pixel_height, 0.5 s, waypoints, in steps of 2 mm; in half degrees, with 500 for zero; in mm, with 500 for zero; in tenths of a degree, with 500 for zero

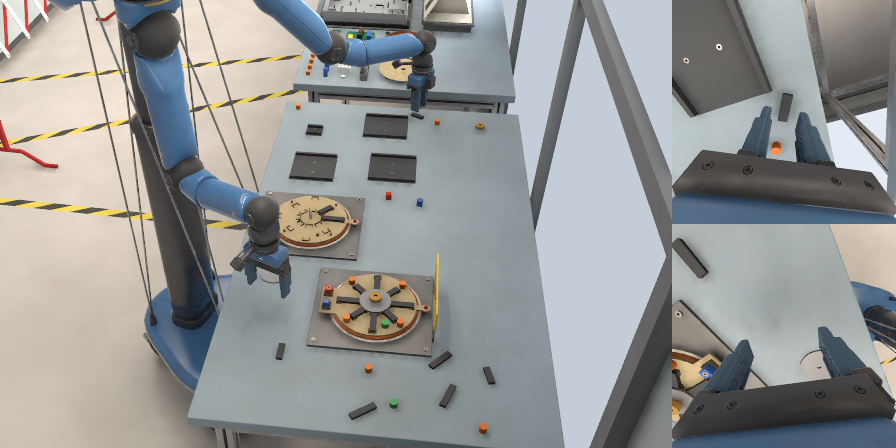R -162 1244 1232, 0 100 0, -87 0 48, 84. L 273 1266 2090, -1 100 -1, 58 1 81, 33. Base. Camera 2174, 0 65 76, 100 0 0

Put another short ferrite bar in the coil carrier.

R268284465 L417112439501500499500 B500500500
